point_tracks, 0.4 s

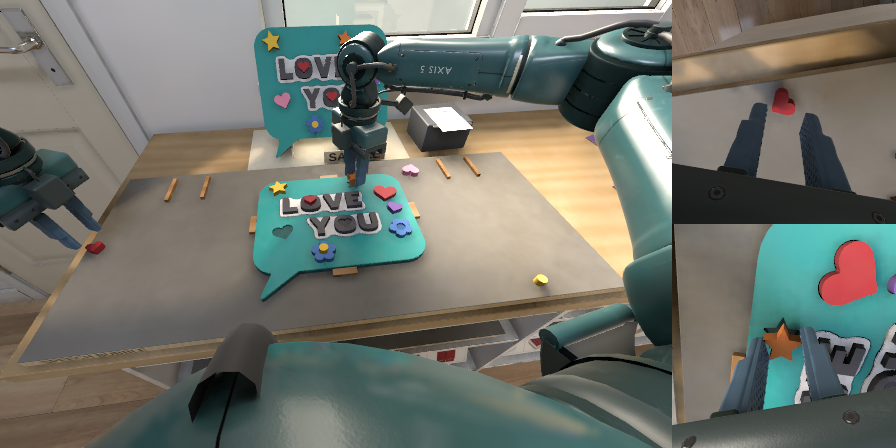R 39 -102 549, 0 67 74, 52 63 -57, 27. L -413 14 431, 0 67 74, 26 -72 65, 28. Base. Head -16 48. Camera 390, 0 -67 -74
0: (357.6, 116.9, 0.459)
1: (347.8, 167.4, 0.562)
2: (360.7, 179.5, 0.535)
10: (13.0, 171.5, 0.342)
11: (92.3, 221.2, 0.447)
12: (65.9, 243.4, 0.416)
base: (0.000, 0.000, 0.000)
head: (-0.286, 0.836)

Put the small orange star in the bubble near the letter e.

0: (357.7, 120.5, 0.464)
1: (348.7, 170.6, 0.565)
2: (359.9, 181.2, 0.542)
10: (13.4, 171.4, 0.342)
11: (92.6, 221.1, 0.447)
12: (66.2, 243.2, 0.416)
